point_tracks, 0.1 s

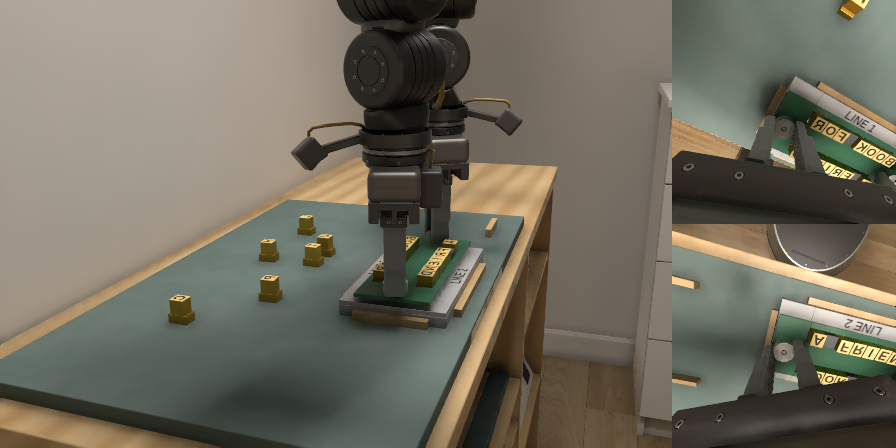R 125 6 856, 3 96 28, 10 27 -96, 23. L 60 55 698, 2 96 28, 10 -28 95, 23. Base. Camera 307, -3 -96 -28
0: (436.8, 131.7, 0.823)
1: (431.5, 223.1, 0.877)
2: (439.9, 232.9, 0.836)
10: (394.1, 160.6, 0.664)
11: (394.6, 269.7, 0.718)
12: (393.7, 285.0, 0.677)
base: (0.000, 0.000, 0.000)

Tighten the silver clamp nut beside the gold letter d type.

0: (436.6, 132.5, 0.823)
1: (433.5, 226.3, 0.866)
2: (437.4, 230.9, 0.847)
10: (393.9, 160.7, 0.664)
11: (394.3, 273.7, 0.707)
12: (393.7, 280.9, 0.688)
